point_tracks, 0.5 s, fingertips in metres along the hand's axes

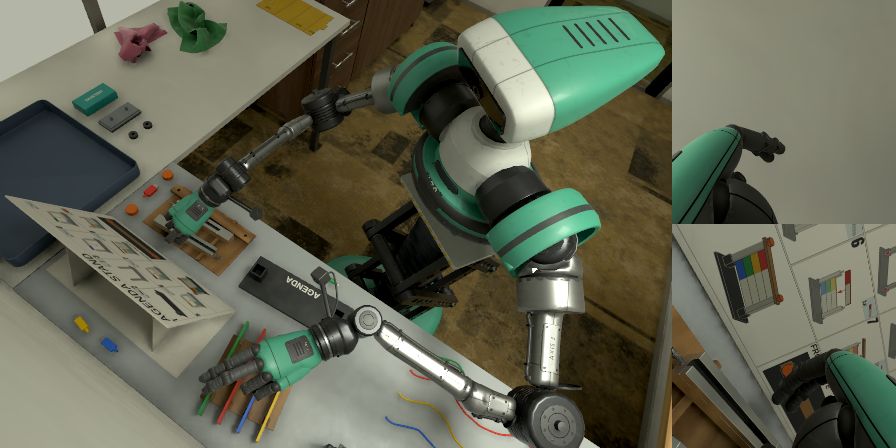R -380 14 1014, -58 21 79, -47 70 -54, 36, tips 15 21 124, 24 71 126, 6 72 125, -10 40 66, -21 39 59. L -161 240 654, -79 53 33, 45 12 88, 96, tips 15 12 123, 23 -106 124, 6 -106 125, -10 -40 66, -21 -39 60. Base. Camera 990, 16 -52 -84
0: (196.6, 217.8, 0.919)
1: (189.2, 220.7, 1.029)
2: (173.9, 236.8, 0.999)
3 thumb: (0.015, 0.021, 0.124)
4 index: (0.024, 0.071, 0.126)
5 middle: (0.006, 0.072, 0.125)
6 ring: (-0.010, 0.040, 0.066)
7 little: (-0.021, 0.039, 0.059)
10: (290.6, 340.6, 0.614)
11: (256.8, 366.1, 0.705)
12: (208.0, 380.9, 0.602)
13 thumb: (0.015, 0.012, 0.123)
14 index: (0.023, -0.106, 0.124)
15 middle: (0.006, -0.106, 0.125)
16 ring: (-0.010, -0.040, 0.066)
17 little: (-0.021, -0.039, 0.060)
base: (0.000, 0.000, 0.000)

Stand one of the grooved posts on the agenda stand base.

0: (198.3, 221.4, 0.941)
1: (190.9, 224.3, 1.050)
2: (176.9, 239.0, 1.022)
3 thumb: (0.015, 0.023, 0.124)
4 index: (0.024, 0.071, 0.125)
5 middle: (0.006, 0.070, 0.125)
6 ring: (-0.010, 0.041, 0.066)
7 little: (-0.021, 0.039, 0.060)
10: (290.6, 340.7, 0.614)
11: (256.8, 366.2, 0.705)
12: (208.0, 381.1, 0.602)
15 middle: (0.005, -0.106, 0.125)
16 ring: (-0.010, -0.041, 0.066)
17 little: (-0.021, -0.039, 0.061)
